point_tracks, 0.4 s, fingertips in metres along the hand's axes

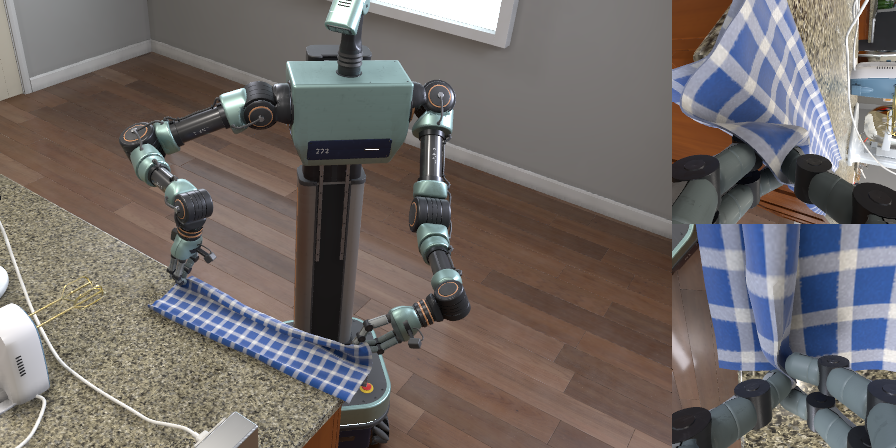R -387 130 1740, -25 74 63, -47 48 -74, 0, tips 0 -4 144, 12 9 145, -12 4 148. L 52 271 1572, -91 42 3, -36 -75 -55, 0, tips 0 4 146, 12 -4 148, -12 -4 147. Camera 2061, 6 -82 -56
0: (186.9, 240.4, 1.665)
1: (183.9, 272.6, 1.748)
2: (178.9, 276.9, 1.733)
3 thumb: (0.000, -0.004, 0.144)
4 index: (0.012, 0.009, 0.145)
5 middle: (-0.012, 0.004, 0.148)
10: (405.6, 320.3, 1.569)
11: (356.1, 339.2, 1.567)
12: (359.1, 345.0, 1.578)
13 thumb: (0.000, 0.004, 0.146)
14 index: (0.012, -0.004, 0.148)
15 middle: (-0.012, -0.004, 0.147)

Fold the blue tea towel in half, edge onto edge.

0: (176.1, 232.9, 1.622)
1: (174.4, 266.7, 1.704)
2: (169.5, 271.2, 1.689)
3 thumb: (0.000, 0.005, 0.140)
4 index: (0.012, 0.006, 0.144)
5 middle: (-0.012, -0.007, 0.142)
10: (402.9, 311.4, 1.524)
11: (351.8, 330.3, 1.514)
12: (354.2, 335.6, 1.527)
13 thumb: (0.000, -0.009, 0.139)
14 index: (0.012, 0.008, 0.142)
15 middle: (-0.012, 0.007, 0.142)
